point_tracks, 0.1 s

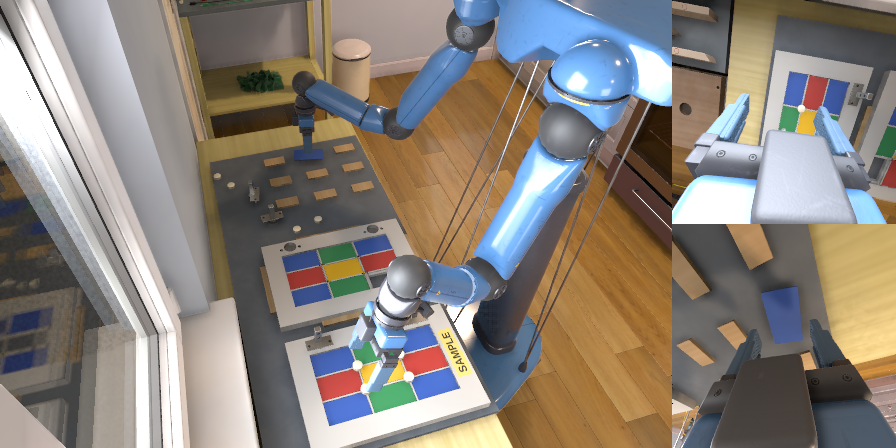R -95 -277 1758, 1 69 72, -7 -72 69, 70. L 57 270 1007, -31 81 50, -28 -58 76, 94. Base. Camera 1152, -1 -69 -72
0: (305.0, 111.0, 1.671)
1: (307.2, 149.5, 1.726)
2: (306.4, 133.1, 1.789)
10: (386.7, 318.3, 0.946)
11: (355.3, 340.4, 1.050)
12: (374.5, 386.9, 0.963)
base: (0.000, 0.000, 0.000)

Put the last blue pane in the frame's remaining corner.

0: (305.0, 112.0, 1.674)
1: (307.2, 150.4, 1.729)
2: (306.5, 134.0, 1.792)
10: (386.7, 318.2, 0.946)
11: (355.2, 340.3, 1.050)
12: (374.5, 386.8, 0.963)
